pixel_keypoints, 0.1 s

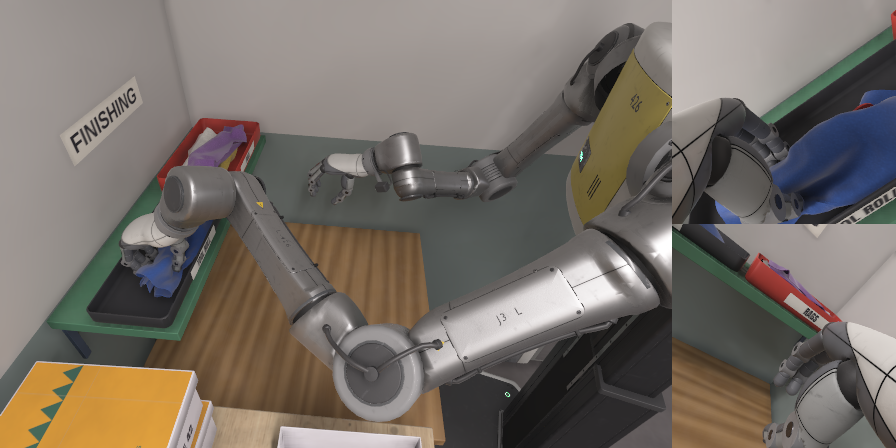R -28 -73 969, -35 61 71, -88 -47 -3, 39, tips 14 23 134, 25 78 135, 7 79 135, -11 79 131. L -314 71 703, -7 69 72, 99 15 -4, 24, tips 15 -29 134, 25 -69 136, 6 -68 134, -12 -68 132. Base. Camera 885, 4 -75 -66

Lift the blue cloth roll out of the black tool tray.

R505404500497463500479448500t500500500 L311488500336558501322555500t501488497i500506498m500501500r500504499
